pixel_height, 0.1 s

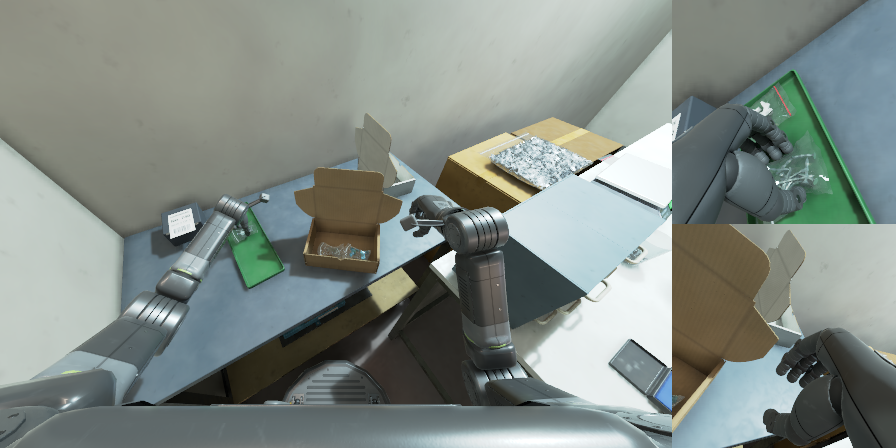R 211 455 382, -6 97 25, 6 -25 97, 38, tips 15 20 124, 21 73 125, 4 74 125, -13 74 122, -27 76 109. L -337 643 519, 0 100 0, 60 0 -80, 38, tips 15 -18 125, 21 -71 126, 4 -71 126, -13 -72 121, -27 -72 109. Base. Head 0 50. Camera 664, 0 77 64, 100 0 0

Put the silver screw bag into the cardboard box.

R414223209500500500501t500500500i500500500m500500499r500500500l500500500 L244227020500500500490t500495500i500507500m500506500r500504500l500505500 B500500500
